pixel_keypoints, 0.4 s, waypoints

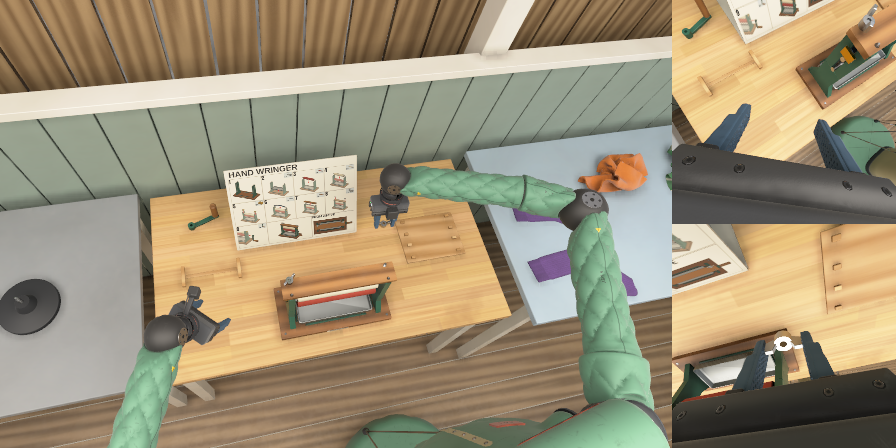R 152 -2 1454, -7 59 80, 98 -11 16, 41. L -320 231 1187, 21 -4 98, 84 51 -17, 78. Base. Camera 1462, 10 -45 -89

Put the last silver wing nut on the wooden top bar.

R556493413543532418557528419 L352649500 B500500500
